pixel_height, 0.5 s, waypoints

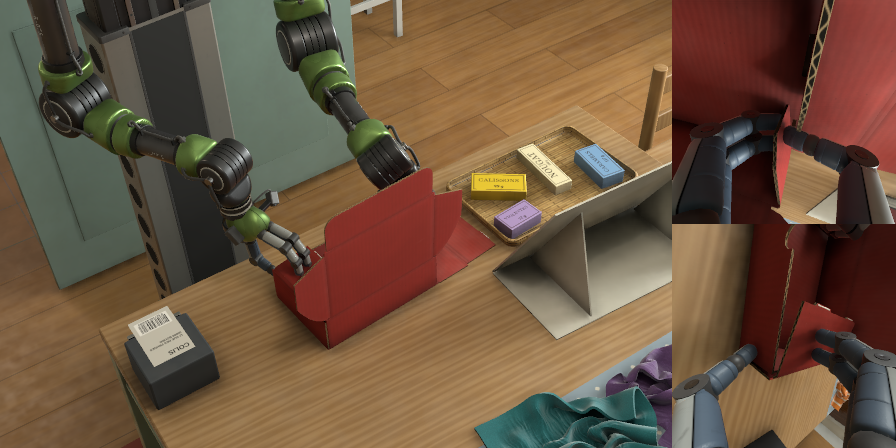R -168 1222 1199, 60 72 -34, 60 -69 -40, 61, tips 0 -38 143, 12 41 144, -12 38 145. L 56 1268 1252, -6 97 -25, 78 20 59, 0, tips 0 6 126, 12 -9 130, -12 -6 129. Base. Camera 1293, -5 68 73, 100 7 0

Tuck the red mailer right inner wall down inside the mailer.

R290277051510489529498t500500500i500497500m500502500 L409262018501501501500t500483487i500518488m500514492 B500500500
